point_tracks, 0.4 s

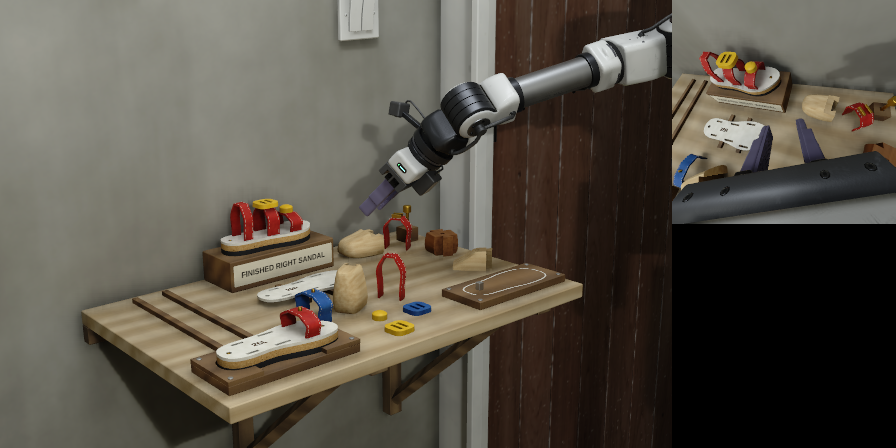R 62 -32 1501, -60 61 52, 49 -24 84, 34. Base. Camera 1328, -3 -96 -27
0: (422.1, 154.3, 1.438)
1: (365.9, 206.7, 1.478)
2: (381.2, 199.1, 1.524)
base: (0.000, 0.000, 0.000)

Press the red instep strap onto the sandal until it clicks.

0: (440.9, 146.2, 1.541)
1: (385.6, 194.7, 1.573)
2: (396.2, 187.6, 1.621)
